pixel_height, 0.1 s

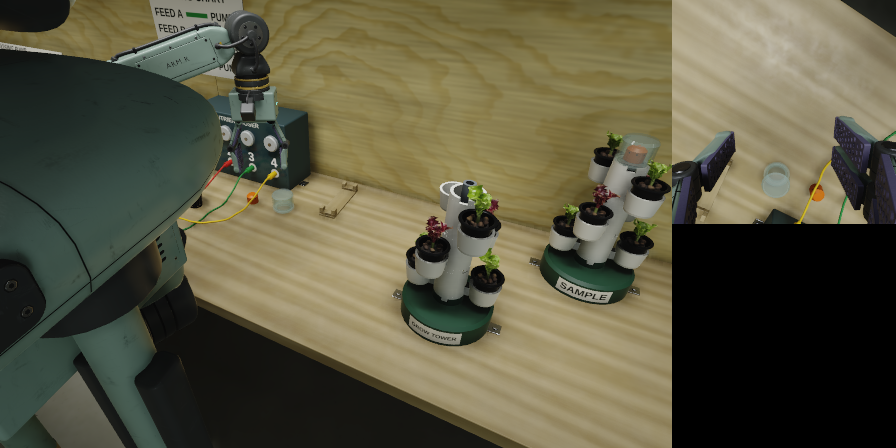R -158 385 781, 0 100 -6, -100 0 -2, 80. Base. Camera 606, 0 57 82, 100 1 0

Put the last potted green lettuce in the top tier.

R242162203501500501500 B500500500
